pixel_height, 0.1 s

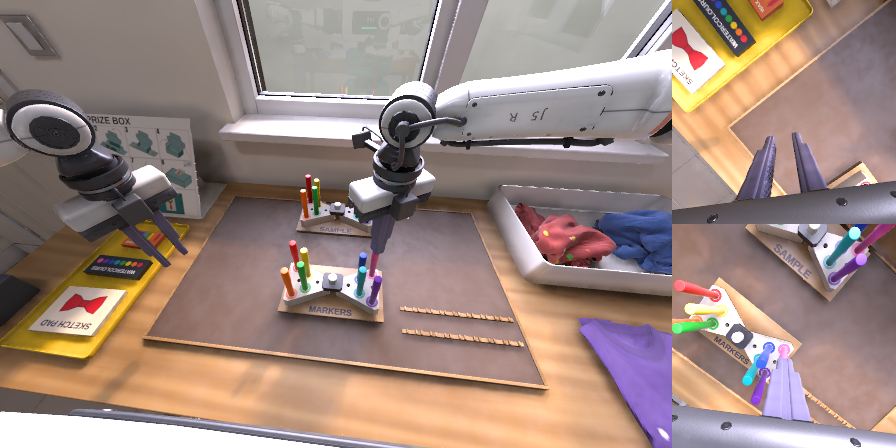R 86 366 281, -1 100 1, 91 0 42, 0. L -329 369 263, 0 100 0, 58 0 81, 25. Base. Camera 528, 0 73 68, 100 0 0

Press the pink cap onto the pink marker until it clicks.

R374245168499500500500 L171252159500500500500 B500500500
